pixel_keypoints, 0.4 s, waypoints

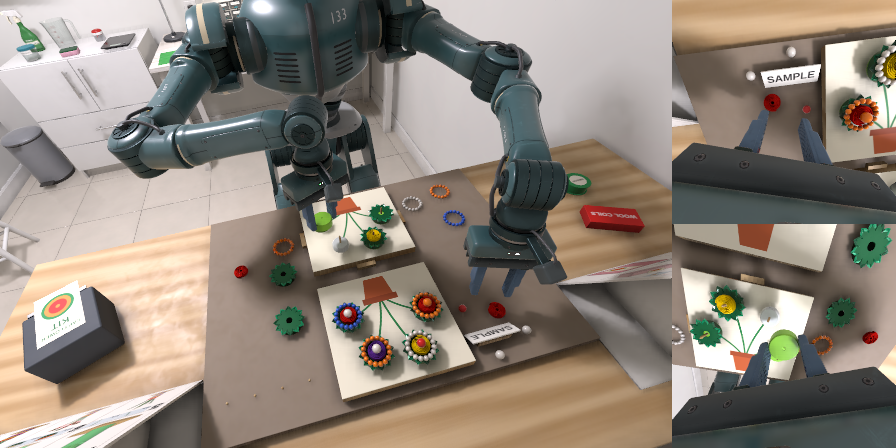R -28 -12 628, 8 67 74, -78 50 -37, 39. L 265 108 542, 7 76 64, -99 -3 14, 43. Base. Camera 568, -9 -67 -74

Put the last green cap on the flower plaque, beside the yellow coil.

R492419504507481500488500506 L688533489647607489686610489 B500500500
